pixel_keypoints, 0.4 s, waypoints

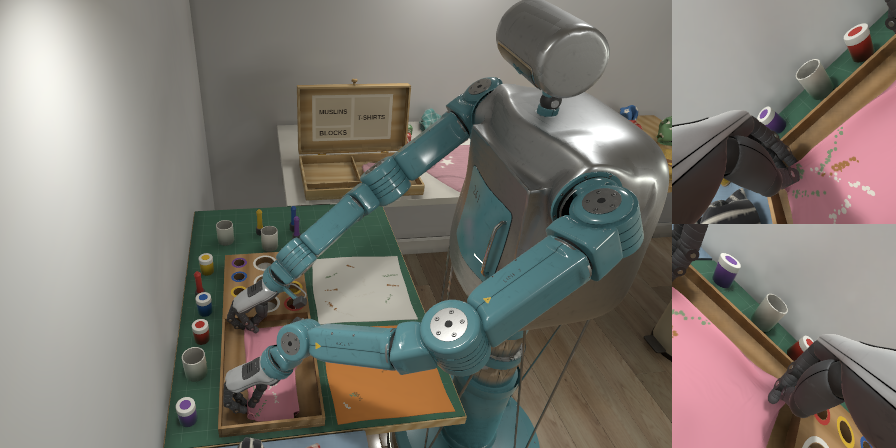R -197 245 1180, -6 81 59, -99 5 -16, 0, tips 11 54 117, 20 37 120, 4 65 123. L -179 361 1017, -5 81 59, 99 -4 15, 0, tips 15 -39 124, 21 -54 125, 4 -54 125. Base. Camera 1696, 4 -81 -59

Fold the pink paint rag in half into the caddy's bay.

R412600501415656500406656499t509519488i498486491m500494498 L407709501411766499401766499t501494498i499504498m500502499 B500499500
